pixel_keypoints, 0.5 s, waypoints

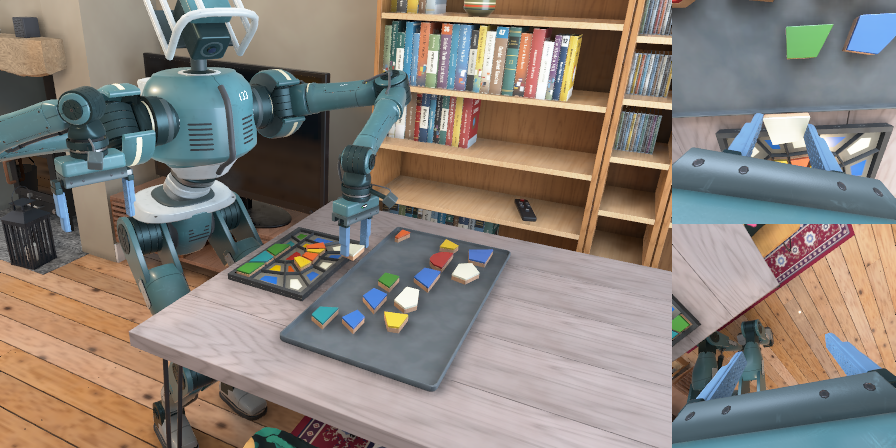R -447 -14 1062, -2 92 39, -74 25 -63, 110. L 44 52 1310, -2 92 39, -69 27 -67, 57. Base. Camera 621, 2 -92 -39

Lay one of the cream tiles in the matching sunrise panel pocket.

R255396500 L492464506481541509501528504 B500500500
